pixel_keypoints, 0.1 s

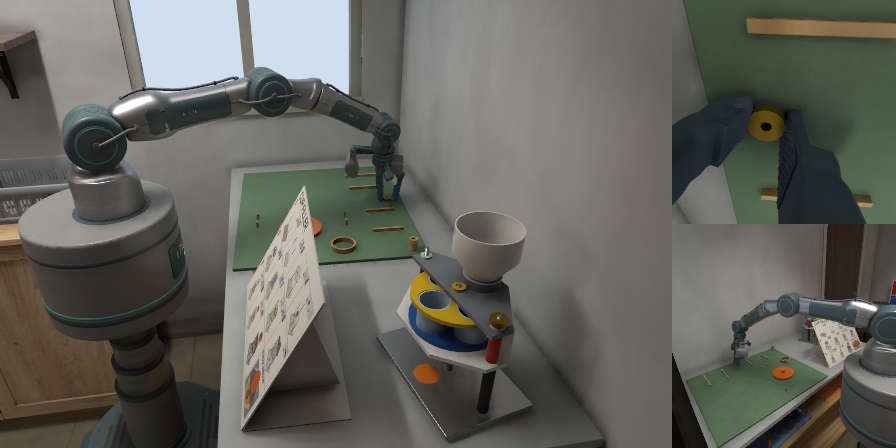R 150 -88 1604, 5 75 65, -99 -6 14, 27. Base. Camera 733, -1 -87 -49

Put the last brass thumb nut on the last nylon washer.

R546412501549458502542458500 B500500500
